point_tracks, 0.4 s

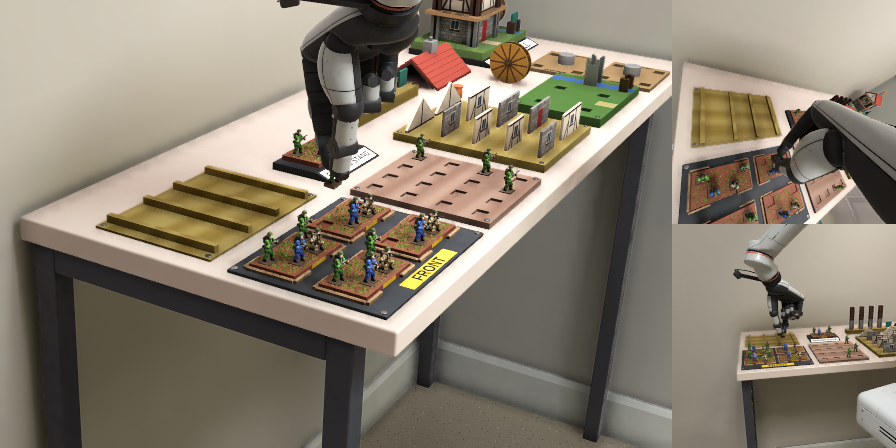R 0 -73 1211, -2 93 37, -33 -36 87, 0, tips 21 52 177, 23 80 178, 9 63 98, -14 59 86, -31 57 78. Camera 501, 5 -92 -40
0: (336.6, 46.2, 1.166)
1: (337.7, 158.5, 1.202)
2: (331.6, 152.9, 1.219)
3: (0.021, 0.052, 0.177)
4: (0.023, 0.080, 0.178)
5: (0.009, 0.063, 0.098)
6: (-0.014, 0.059, 0.086)
7: (-0.031, 0.057, 0.078)

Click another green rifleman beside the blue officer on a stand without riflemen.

0: (331.0, 47.1, 1.161)
1: (331.3, 160.1, 1.197)
2: (325.1, 154.4, 1.214)
3: (0.021, 0.056, 0.176)
4: (0.023, 0.077, 0.178)
5: (0.009, 0.062, 0.098)
7: (-0.030, 0.056, 0.079)
